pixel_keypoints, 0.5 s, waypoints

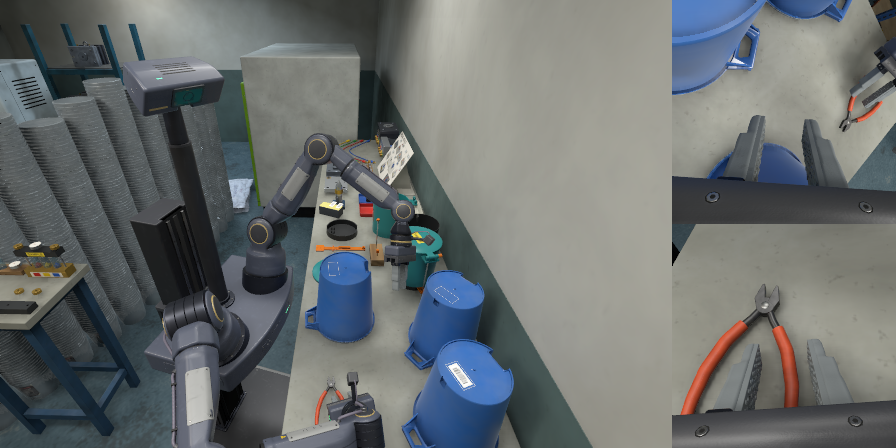R 18 478 888, -21 20 96, 96 -14 24, 36. L 191 186 980, -4 100 2, -66 -2 -75, 29. Base. Camera 908, 0 -84 -54

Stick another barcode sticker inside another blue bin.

R517782500496763500515754500 L540495672540546673542543676 B500500500
